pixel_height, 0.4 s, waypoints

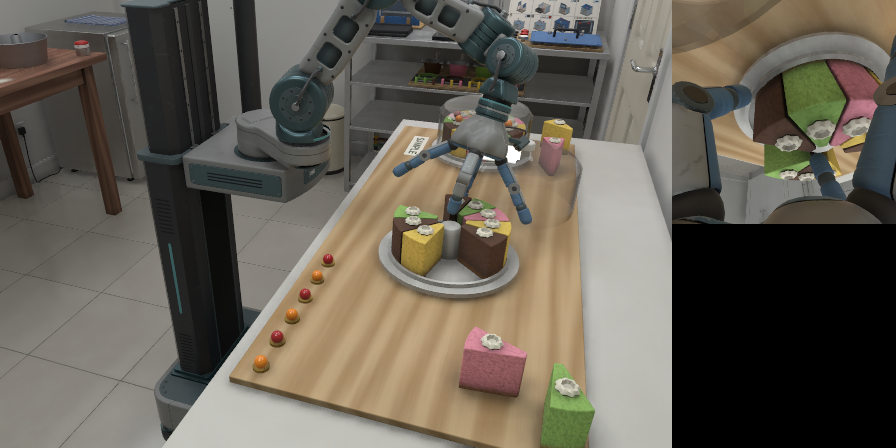R 225 482 942, -31 92 -24, -30 -33 -89, 95, tips 0 -57 157, 123 0 139, 0 57 157, -123 0 139. Base. Camera 574, 0 49 87, 100 0 0

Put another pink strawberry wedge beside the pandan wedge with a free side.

R463180127500494493493t500503500i500500499m500497500r499500500 B500500500
